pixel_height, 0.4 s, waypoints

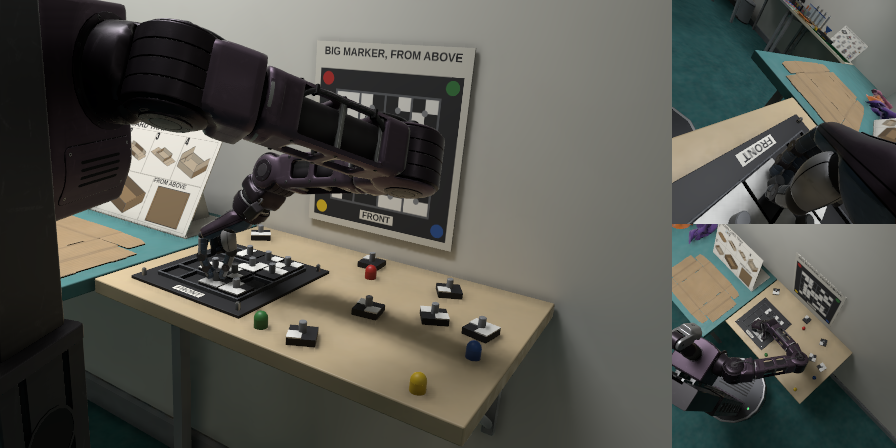R -182 368 919, -1 100 -4, -96 1 26, 7, tips 13 30 105, 20 49 106, 6 49 105, -8 34 50, -18 34 45. Base. Camera 404, 2 28 96, 100 -6 0

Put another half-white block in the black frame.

R219262054500499500517t500491500i500508500m500509500r500500504l500500502 B500500500
